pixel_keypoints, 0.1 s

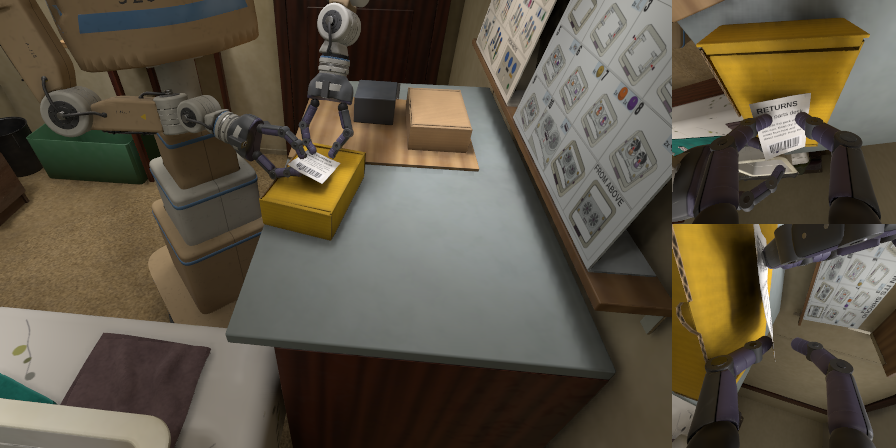R -74 -121 758, 87 45 -21, 25 -77 -59, 21, tips 0 -22 146, 0 16 146. L -27 -156 823, -14 94 31, 94 23 -25, 26, tips 0 21 146, 0 -21 146. Base. Camera 535, 1 -74 -67

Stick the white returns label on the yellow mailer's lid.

R410368500459417498463393502t500501500i500500500 L494314516497404514475397516t500501500i500500500 B500500500
